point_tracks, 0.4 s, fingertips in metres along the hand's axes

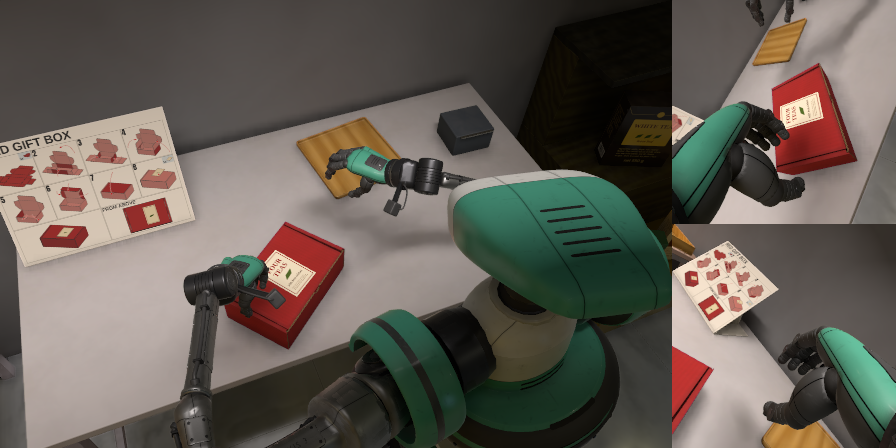R 14 -92 1290, -45 32 83, -74 -66 -15, 50, tips 15 14 125, 21 79 126, 4 79 126, -12 79 122, -28 82 109. L -159 142 1109, -1 62 78, -25 76 -60, 50, tips 15 -14 124, 21 -80 125, 4 -79 126, -12 -80 122, -28 -82 109. Base. Camera 1174, 1 -62 -78
0: (367.7, 160.5, 1.190)
1: (352.5, 192.7, 1.295)
2: (329.6, 171.9, 1.285)
3 thumb: (0.015, 0.014, 0.125)
4 index: (0.021, 0.079, 0.126)
5 middle: (0.004, 0.079, 0.126)
6 ring: (-0.012, 0.079, 0.122)
7 little: (-0.028, 0.082, 0.109)
10: (246.2, 260.9, 1.015)
11: (246.8, 311.6, 1.088)
12: (259.0, 281.3, 1.130)
13 thumb: (0.015, -0.014, 0.124)
14 index: (0.021, -0.080, 0.125)
15 middle: (0.004, -0.079, 0.126)
16 ring: (-0.012, -0.080, 0.122)
17 little: (-0.028, -0.082, 0.109)
base: (0.000, 0.000, 0.000)

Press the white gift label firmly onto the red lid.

done
